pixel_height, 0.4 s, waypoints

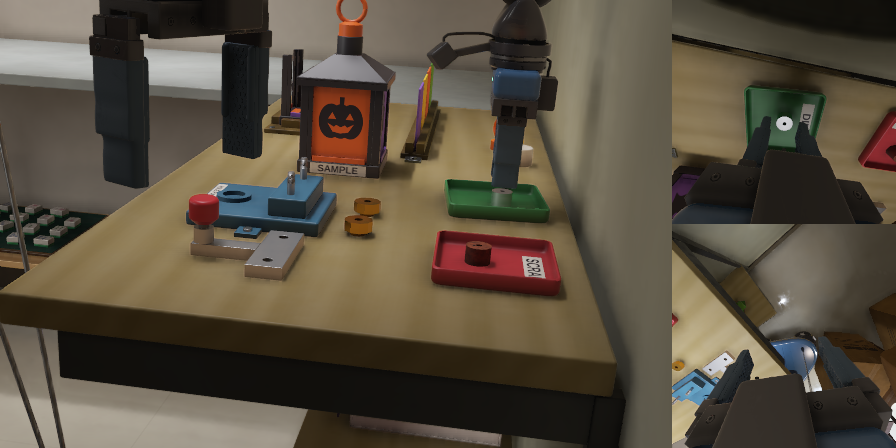R -87 123 521, 0 100 0, -56 0 -83, 94. L 210 236 964, -1 100 0, -16 0 -99, 37. Camera 280, 1 31 95, 100 -5 0

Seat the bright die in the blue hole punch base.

R188149157 L501189023
